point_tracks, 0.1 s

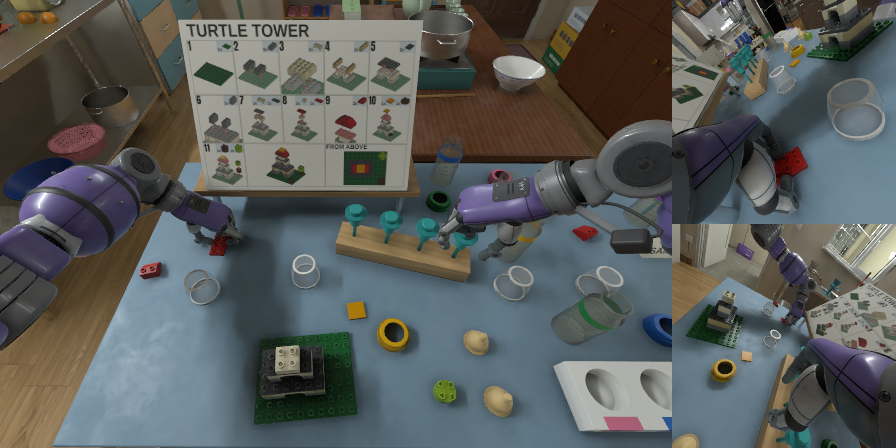R 200 38 461, 0 61 79, -94 -27 21, 26, tips 16 19 124, 15 75 125, 7 43 74, -10 40 66. L -257 44 671, -1 61 79, -100 -3 1, 15, tips 17 -25 107, 18 -67 108, 6 -43 74, -10 -40 66. Base. Head 0 52. Camera 1314, 0 -62 -79
0: (498.2, 193.6, 0.366)
1: (480.0, 251.8, 0.456)
2: (449.4, 243.3, 0.466)
3: (0.016, 0.019, 0.124)
4: (0.015, 0.075, 0.125)
5: (0.007, 0.043, 0.074)
6: (-0.010, 0.040, 0.066)
10: (202.0, 207.9, 0.576)
11: (212.7, 242.5, 0.671)
12: (228.4, 242.9, 0.671)
13: (0.017, -0.025, 0.107)
14: (0.018, -0.067, 0.108)
15: (0.006, -0.043, 0.074)
16: (-0.010, -0.040, 0.066)
base: (0.000, 0.000, 0.000)
head: (0.001, 0.908)

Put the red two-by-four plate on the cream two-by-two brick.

0: (498.0, 193.8, 0.366)
1: (479.9, 251.9, 0.456)
2: (449.2, 243.4, 0.466)
5: (0.007, 0.044, 0.073)
6: (-0.010, 0.040, 0.065)
10: (201.8, 207.8, 0.576)
11: (215.9, 242.5, 0.671)
12: (224.9, 242.8, 0.671)
13: (0.017, -0.028, 0.105)
14: (0.017, -0.064, 0.106)
15: (0.006, -0.043, 0.072)
16: (-0.010, -0.040, 0.063)
head: (-0.001, 0.906)
